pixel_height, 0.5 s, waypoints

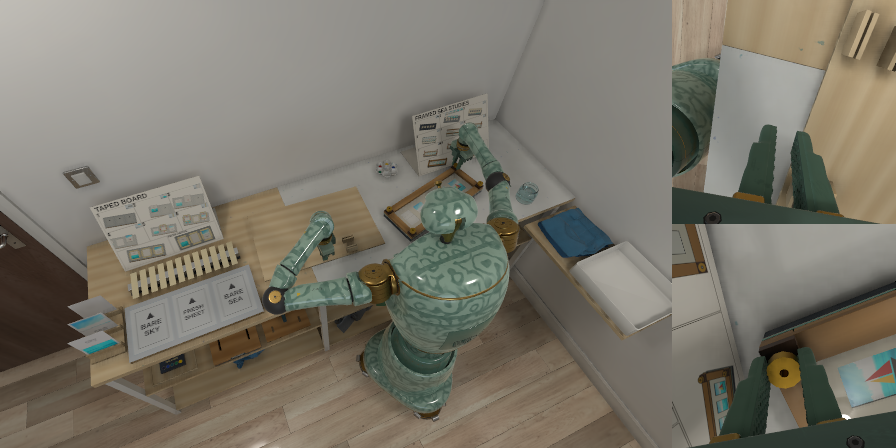R 576 1321 1285, 0 100 1, 47 1 -88, 23. L -61 1236 727, 0 100 0, -40 0 92, 14. Base. Camera 1382, -1 82 58, 100 1 0

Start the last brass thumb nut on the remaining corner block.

R455164059500630500477 L323254146 B500500500
